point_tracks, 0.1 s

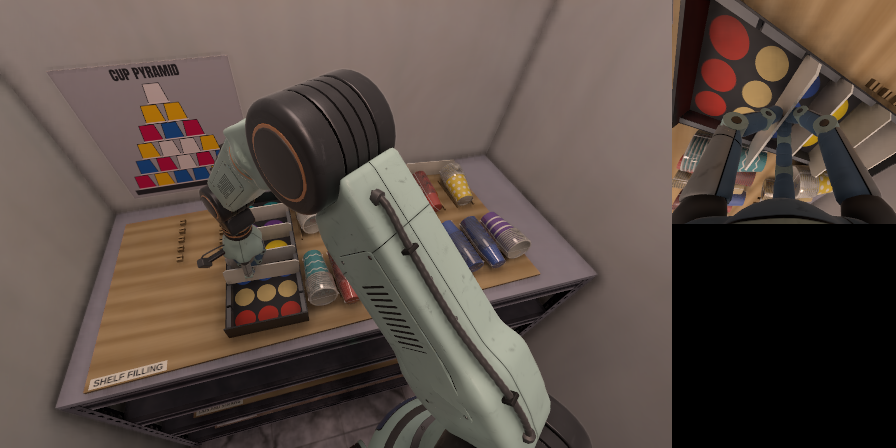R -214 108 754, -5 63 77, -24 -76 61, 0, tips 0 -10 146, 5 3 146, -5 3 146. Base. Camera 737, 0 -66 -75
0: (240.2, 237.7, 0.662)
1: (249.7, 269.6, 0.748)
2: (249.2, 262.9, 0.761)
3: (0.000, -0.010, 0.146)
4: (0.005, 0.003, 0.146)
5: (-0.005, 0.003, 0.146)
base: (0.000, 0.000, 0.000)

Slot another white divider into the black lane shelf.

0: (238.8, 240.3, 0.667)
1: (250.0, 274.8, 0.748)
2: (249.0, 261.3, 0.773)
3: (0.000, 0.011, 0.133)
4: (-0.020, -0.011, 0.125)
5: (0.018, -0.010, 0.125)
